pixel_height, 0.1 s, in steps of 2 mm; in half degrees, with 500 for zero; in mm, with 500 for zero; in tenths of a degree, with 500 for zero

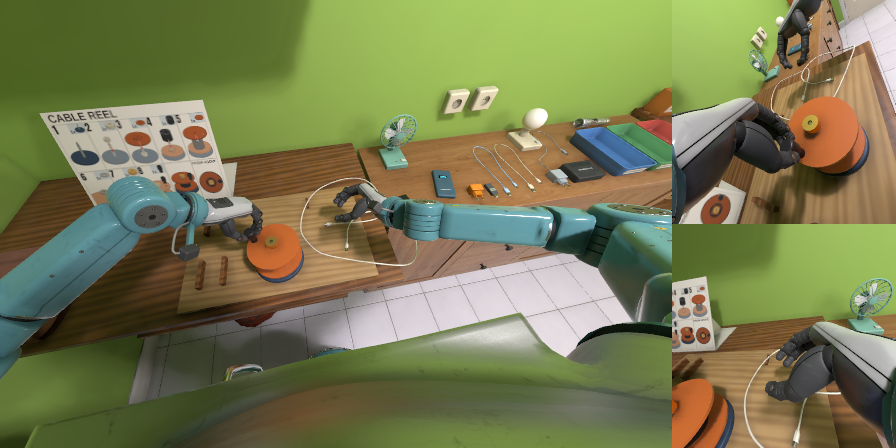R 10 457 358, -76 64 4, 5 0 100, 36, tips 15 21 124, 24 72 125, 6 72 125. L -208 456 288, 2 100 2, -67 3 -75, 16, tips 15 -30 124, 24 -61 125, 7 -62 125. Base. Camera 1414, 0 83 56, 100 0 0

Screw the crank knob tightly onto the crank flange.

R339208479500500500501t500499501i500500500m500500500 L246244478499501500485t503471489i497514495m499514494
